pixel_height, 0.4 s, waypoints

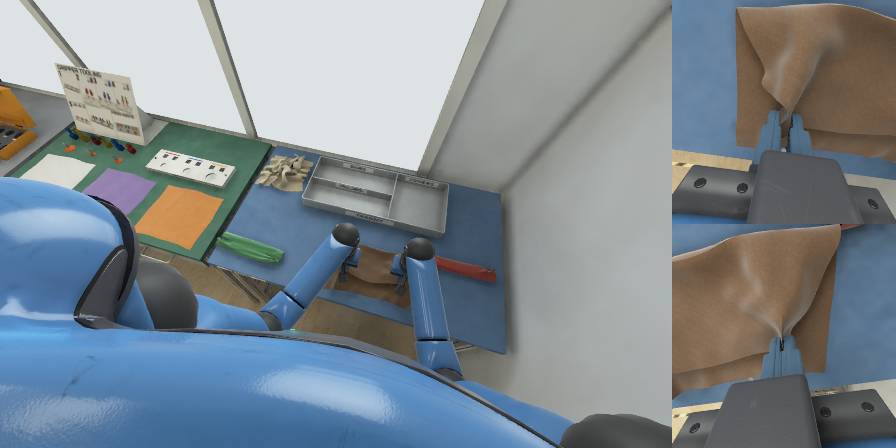R 221 842 284, 0 100 0, 96 0 -29, 3. L 29 842 329, 1 100 0, 96 0 -28, 12. Base. Camera 896, 0 86 51, 100 0 0

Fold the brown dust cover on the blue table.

R398285043499500500498 L341272045499501500495 B500500500
